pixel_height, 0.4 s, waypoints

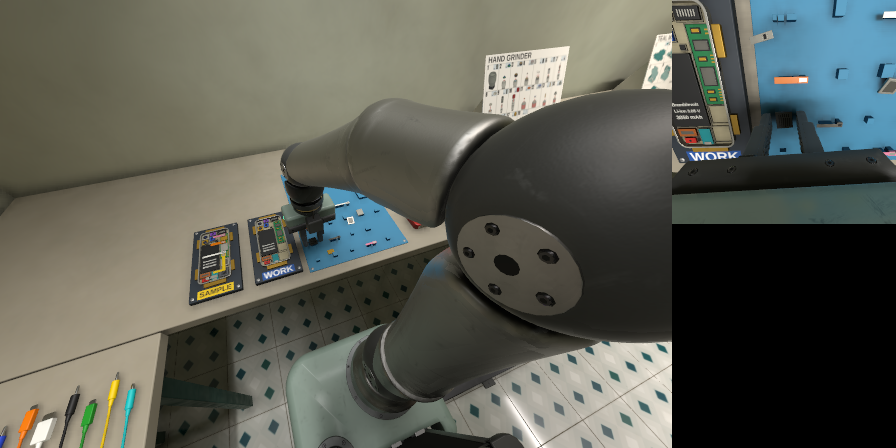R -60 463 344, 0 100 0, 92 0 40, 29. Camera 485, 0 76 65, 100 0 0

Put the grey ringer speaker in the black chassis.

R312238021500500500496
